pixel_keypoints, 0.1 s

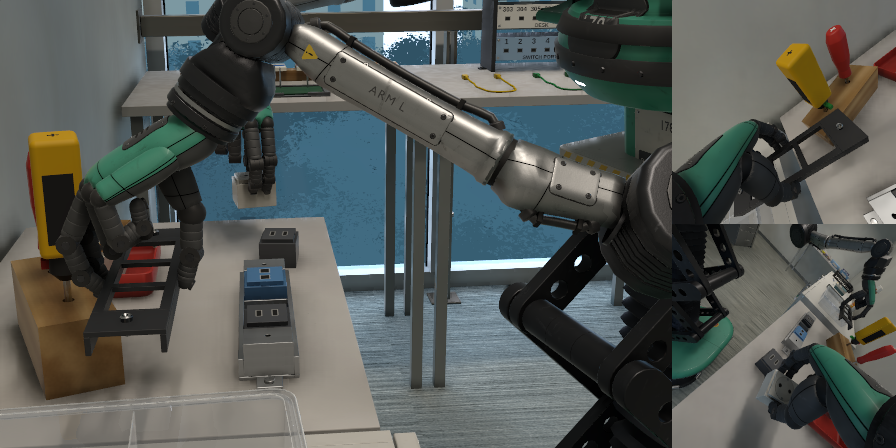R -103 -59 1198, 0 95 31, 26 30 -92, 40, tips 15 19 124, 24 73 125, 7 73 125, -10 42 57, -22 42 51. L -155 41 748, 1 95 31, 100 -4 8, 51, tips 15 -14 124, 24 -80 125, 7 -80 125, -10 -43 56, -22 -42 51. Base. Camera 394, -1 -95 -30

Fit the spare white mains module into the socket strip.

R416271466421408462418421471t501518496i499490498m500490497r500500500l501499500 L295354500342571499272576501t501479496i499510499m500511497r500501501l501501501 B500500500
